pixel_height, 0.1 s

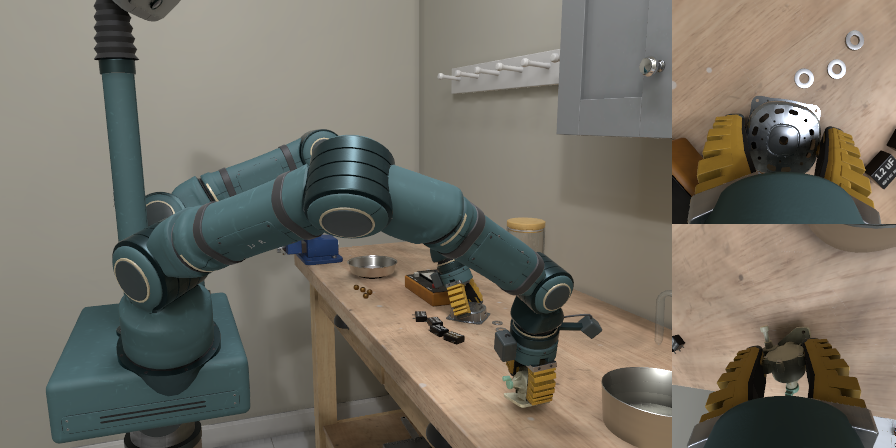R 295 421 843, 7 93 36, 19 34 -92, 39. L 303 451 1278, 36 91 -21, -49 -1 -87, 70. Camera 473, -1 19 98, 100 3 0

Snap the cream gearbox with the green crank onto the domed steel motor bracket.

R528373062500500500486 L472308021500488500491
